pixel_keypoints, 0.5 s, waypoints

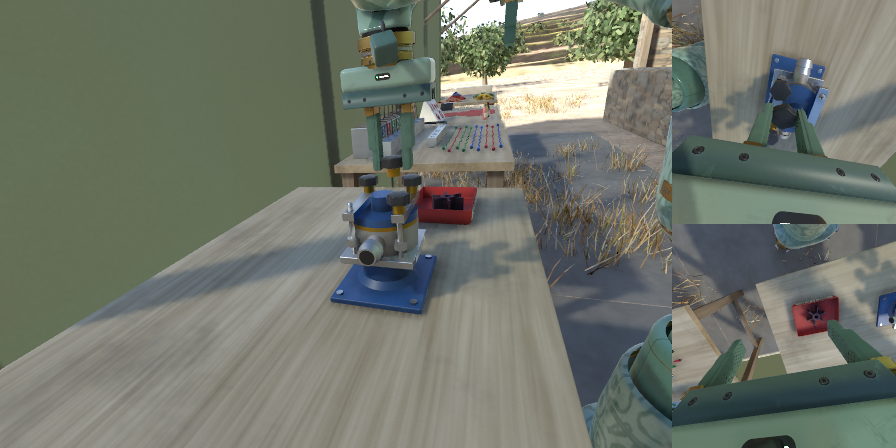R 382 -408 771, 11 93 36, -41 37 -83, 110. L 78 -87 479, 12 93 36, -92 -3 39, 29. Base. Camera 309, -11 -93 -36

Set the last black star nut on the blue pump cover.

R675134500671226500671219500 L502297542498435506523428570 B500500500
